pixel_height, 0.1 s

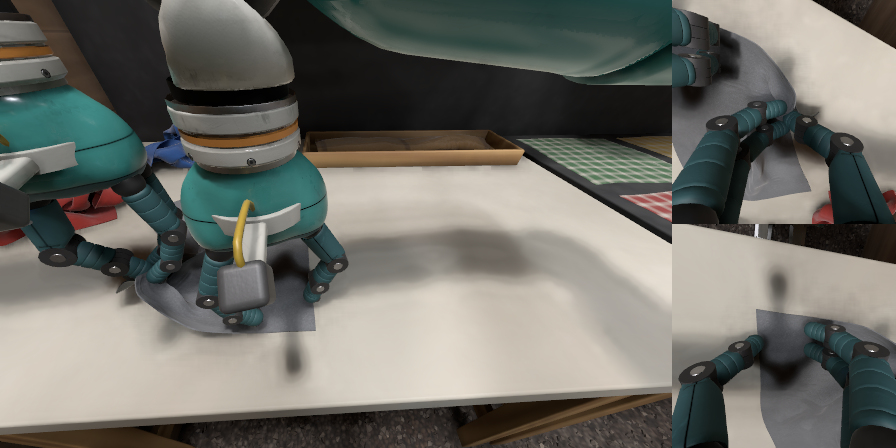R -53 197 123, -2 100 -1, -97 -2 -25, 40, tips 0 -29 146, 12 28 147, -12 28 147. L -179 168 140, 0 100 1, -92 1 -39, 0, tips 0 8 145, 12 -5 145, -12 0 146. Base. Head -3 40. Camera 223, 0 64 77, 100 0 0

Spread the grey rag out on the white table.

R281296025500501500499t500500500i500501500m500501500 L149263055t500476486i500516492m500519489 B500500500 E501499
